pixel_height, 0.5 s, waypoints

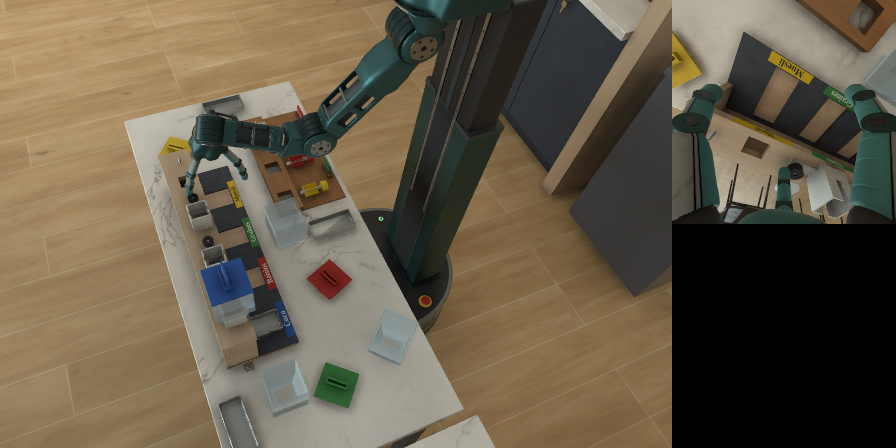R -254 1187 941, -1 100 0, 38 1 -92, 148, tips 0 -84 153, 73 42 152, -76 44 151. Base. Camera 1347, 5 83 55, 100 -6 0

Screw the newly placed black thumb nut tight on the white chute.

R220176158500499499500t500499500i500500500m508495503 B500500500
